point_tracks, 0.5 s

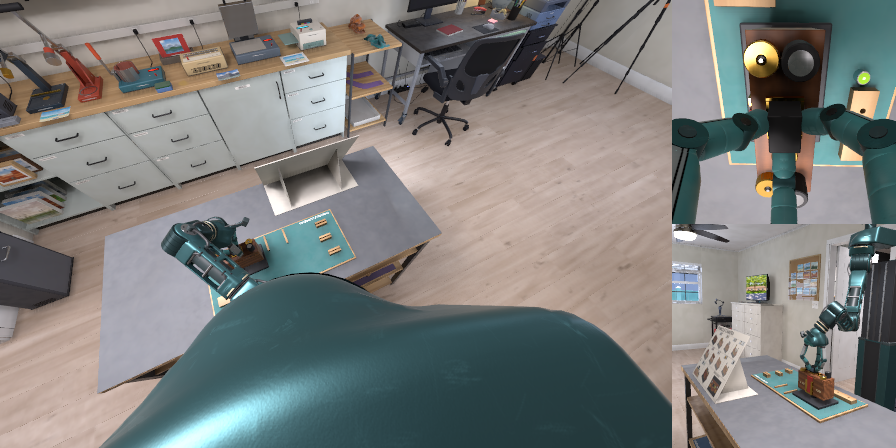R -352 86 768, 3 48 88, -7 88 -47, 23, tips 0 -19 151, 18 10 151, -16 9 151. Base. Camera 858, 0 -50 -87
0: (214.5, 232.9, 0.662)
1: (233.9, 242.5, 0.778)
2: (230.4, 254.1, 0.758)
3: (0.000, -0.019, 0.151)
4: (0.018, 0.010, 0.151)
5: (-0.016, 0.009, 0.151)
base: (0.000, 0.000, 0.000)

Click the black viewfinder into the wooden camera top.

0: (217.2, 235.2, 0.676)
1: (235.3, 246.4, 0.787)
2: (233.1, 253.7, 0.774)
3: (0.000, -0.001, 0.142)
4: (-0.003, -0.006, 0.137)
5: (0.004, -0.003, 0.140)
